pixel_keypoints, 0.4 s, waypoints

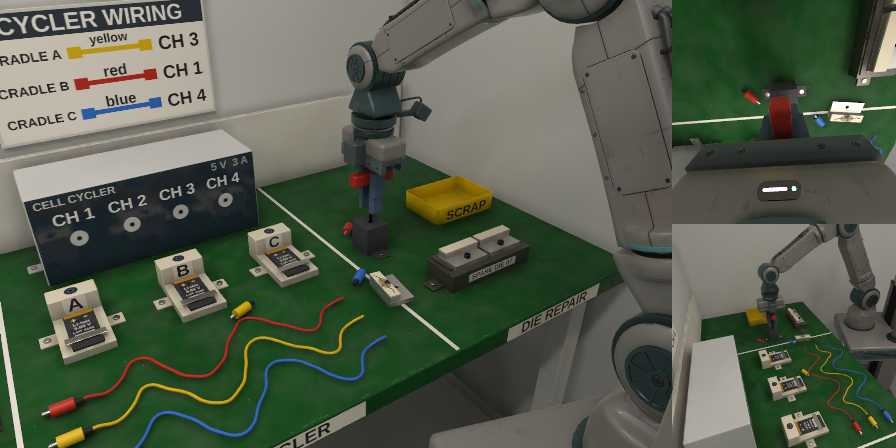R 57 -35 912, -1 88 47, 53 40 -75, 17. Camera 489, -2 -88 -47

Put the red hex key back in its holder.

R536378509530476501537484515
